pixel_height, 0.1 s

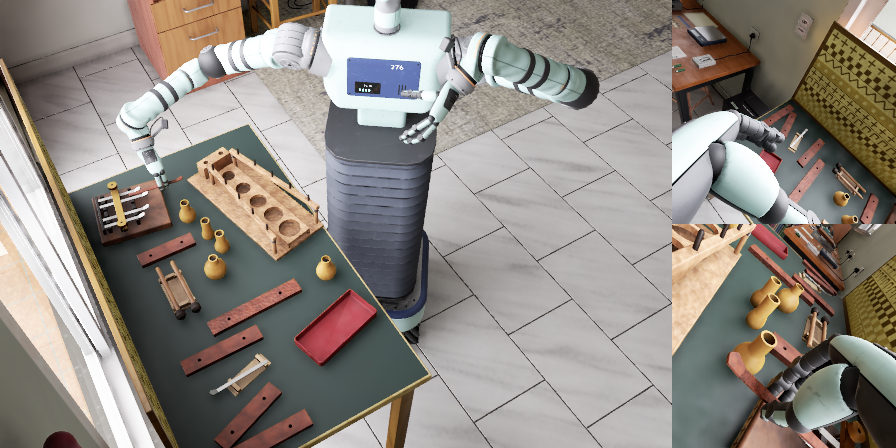R -511 1443 1309, 8 100 -1, 39 -4 -92, 6, tips 13 30 105, 17 48 106, 3 48 105. L 132 951 1045, -83 49 25, 4 -41 91, 81, tips 13 10 103, 18 -89 104, 3 -89 105. Base. Camera 1535, -1 78 62, 100 1 0

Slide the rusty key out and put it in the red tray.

R164182097499500500494t501510497i500493498m500496499 L404114585500500500500 B500500500
